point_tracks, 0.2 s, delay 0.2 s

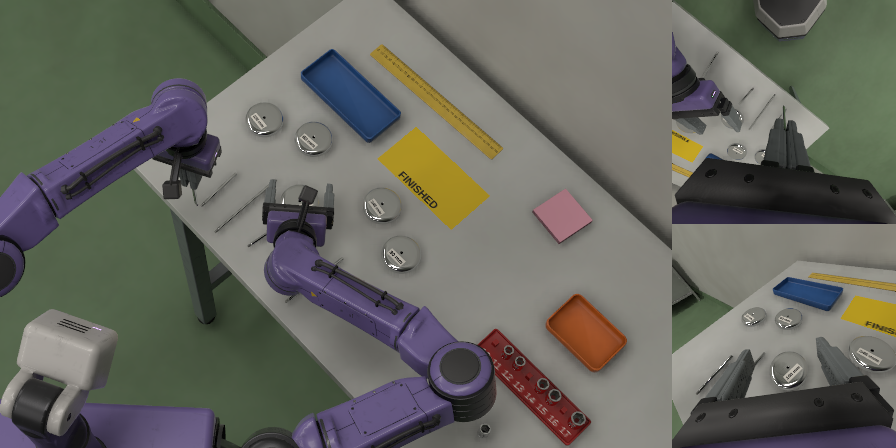R -61 -55 1907, 4 -58 81, 100 8 1, 86. L -229 -74 1767, -3 41 91, -95 -31 10, 5. Camera 2643, 4 -41 -91
0: (295.1, 232.3, 1.810)
1: (268.7, 188.5, 1.907)
2: (330.6, 193.3, 1.908)
10: (183.6, 140.4, 1.657)
11: (183.1, 173.9, 1.768)
12: (197.6, 178.6, 1.765)

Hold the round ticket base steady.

0: (294.4, 233.7, 1.834)
1: (268.4, 190.4, 1.931)
2: (329.5, 195.0, 1.932)
10: (183.5, 140.3, 1.657)
11: (184.5, 174.3, 1.768)
12: (196.2, 178.1, 1.766)
